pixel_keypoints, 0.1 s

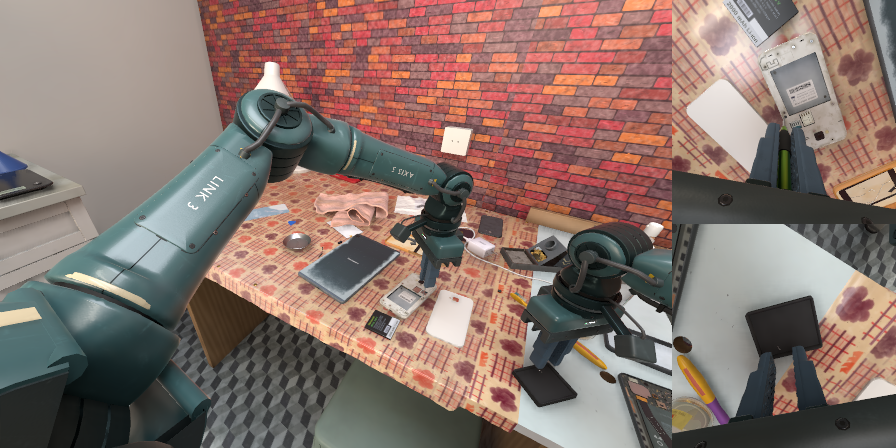R 338 214 445, 0 87 49, -99 9 -15, 18. L 189 112 572, 1 86 52, -15 -51 85, 11. Base. Head 35 30. Camera 455, 0 -86 -51

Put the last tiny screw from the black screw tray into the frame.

R737630515717706512696711512 L600506500588575492592584508 B500500500
